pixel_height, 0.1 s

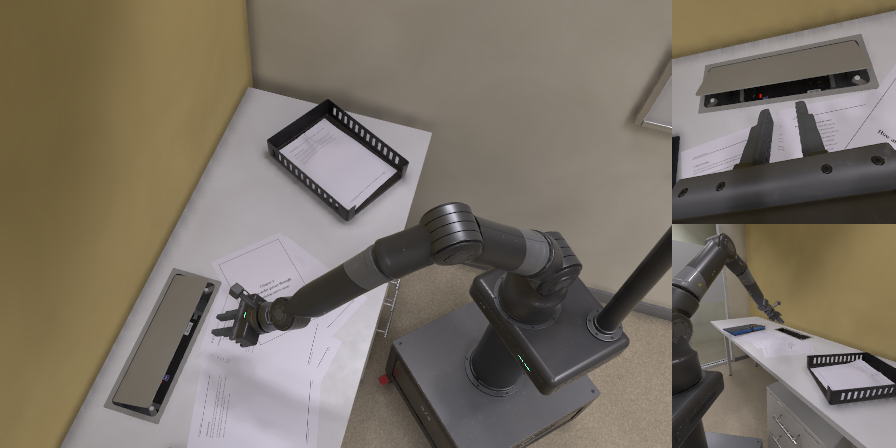R -212 1468 687, -76 63 16, 19 -1 98, 29. Camera 1599, 3 83 55, 100 -4 0

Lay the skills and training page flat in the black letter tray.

R222347114500495501500
